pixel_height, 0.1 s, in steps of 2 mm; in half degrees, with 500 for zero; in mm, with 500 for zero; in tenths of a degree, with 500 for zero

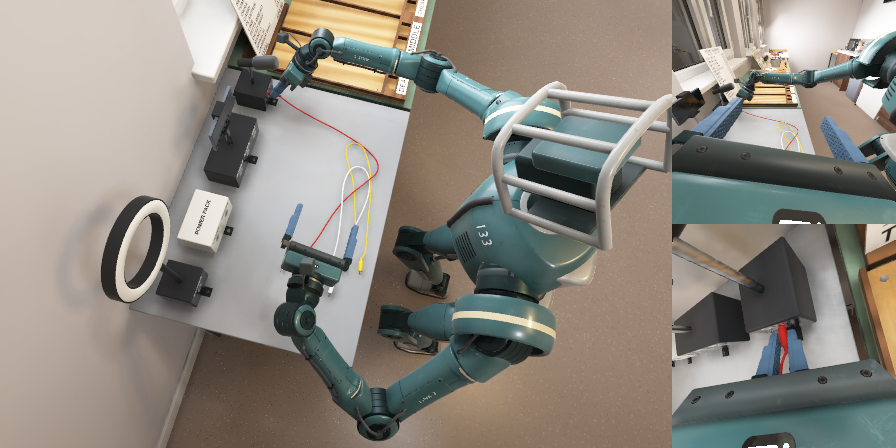R -116 1136 798, -62 76 -20, 22 41 89, 12. L 25 875 311, 27 10 96, 93 21 -29, 110. Base. Camera 1985, 5 94 33, 100 -5 0

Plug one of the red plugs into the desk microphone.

R276091425500500500509 L326220555 B500500500
